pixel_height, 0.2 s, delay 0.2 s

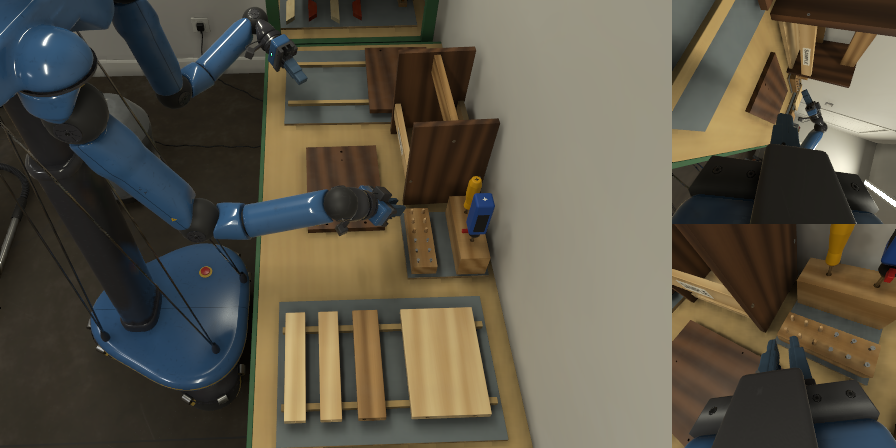R 149 1171 916, 61 64 46, 60 0 -80, 18. L -97 1130 1343, 60 34 -72, 21 -94 -27, 0. Base. Camera 1278, 0 80 59, 100 0 0

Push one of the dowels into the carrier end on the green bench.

R394207102 L300079144500500500500 B500500500
